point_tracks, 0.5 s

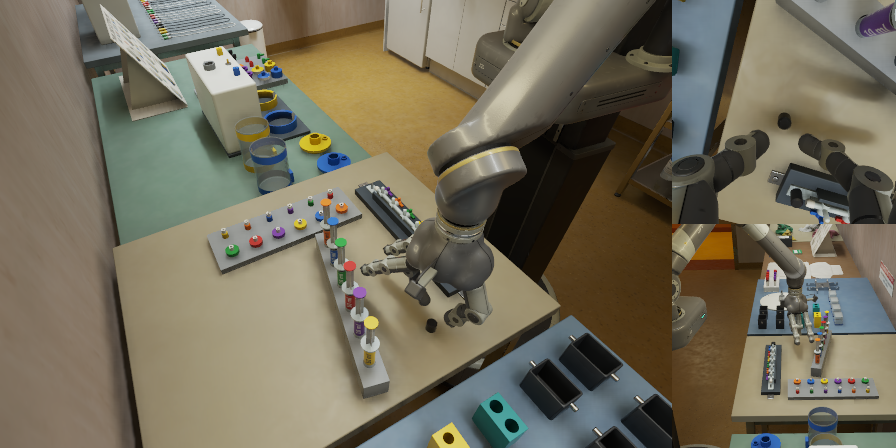R 163 129 618, 4 71 71, -71 -48 52, 29, tips 0 -27 176, 30 125 157, 0 25 178, -30 125 157. Base. Camera 599, -4 -71 -70
0: (449.7, 255.2, 0.533)
1: (450.4, 313.1, 0.605)
2: (424.3, 295.0, 0.630)
3: (0.000, -0.027, 0.176)
4: (0.030, 0.125, 0.157)
5: (0.000, 0.025, 0.178)
6: (-0.030, 0.125, 0.157)
base: (0.000, 0.000, 0.000)

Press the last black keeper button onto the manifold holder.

0: (446.6, 261.8, 0.539)
1: (447.2, 318.7, 0.611)
2: (422.4, 300.0, 0.637)
4: (0.030, 0.124, 0.157)
6: (-0.030, 0.124, 0.157)
